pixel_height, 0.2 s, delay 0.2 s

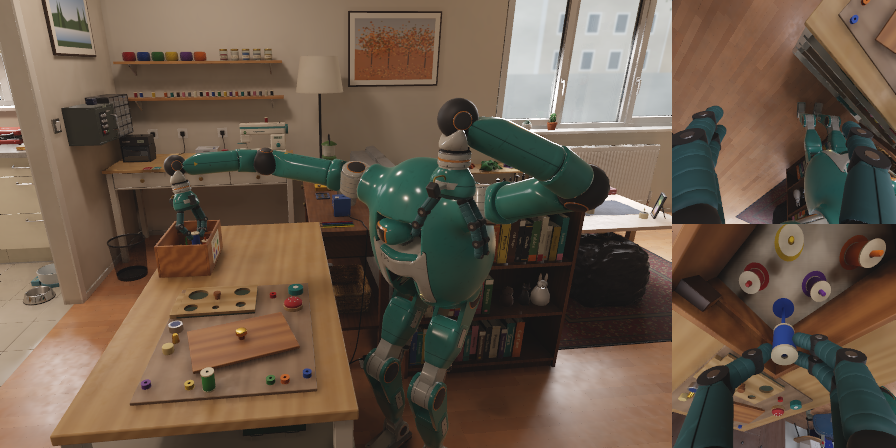R -479 532 1372, 20 97 -13, 53 1 85, 19, tips 0 -20 145, 12 17 147, -12 16 146. L 219 327 806, 0 100 0, -71 0 70, 126, tips 0 75 145, 12 -74 147, -12 -74 147. Base. Camera 662, 0 34 94, 100 1 0

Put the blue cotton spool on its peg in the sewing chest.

R195240104500500500485t500510496i500492497m500493497 L446238335 B500500500
